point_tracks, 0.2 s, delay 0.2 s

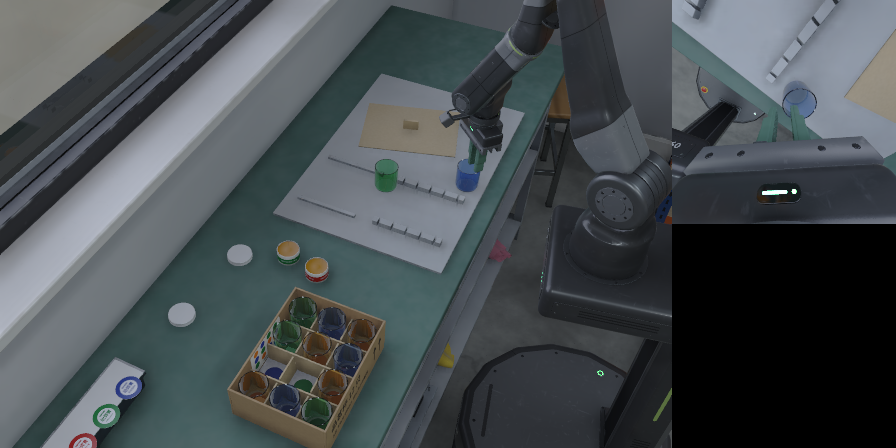R 321 -141 1712, 1 69 72, -33 -68 65, 18. Base. Camera 2066, -1 -69 -72
0: (481.6, 120.6, 1.625)
1: (478.6, 167.1, 1.699)
2: (471.1, 156.7, 1.724)
base: (0.000, 0.000, 0.000)

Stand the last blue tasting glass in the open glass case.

0: (479.6, 130.8, 1.646)
1: (476.7, 176.3, 1.720)
2: (469.3, 165.9, 1.745)
